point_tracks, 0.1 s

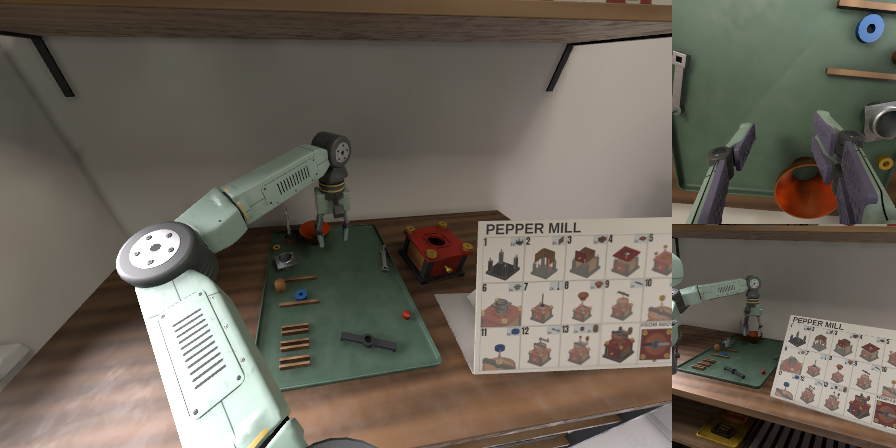R -9 35 640, 1 82 57, -97 13 -18, 57. Base. Camera 495, 0 -82 -57
0: (331.1, 198.2, 0.572)
1: (344.9, 233.4, 0.647)
2: (318.4, 237.3, 0.633)
base: (0.000, 0.000, 0.000)

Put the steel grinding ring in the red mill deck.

0: (306.8, 204.6, 0.571)
1: (322.8, 238.5, 0.649)
2: (296.2, 243.8, 0.630)
